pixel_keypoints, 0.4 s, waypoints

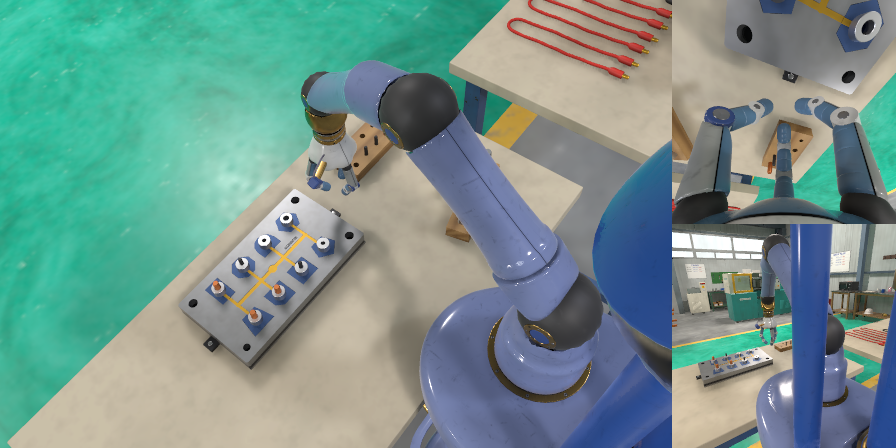R 4 -84 1272, 10 54 84, -64 -61 47, 30, tips 0 -23 146, 20 11 147, -20 11 147. Base. Camera 1965, -10 -54 -84

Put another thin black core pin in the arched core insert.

R522316556534381554518368550t500501500i500500500m500500500 B500500500
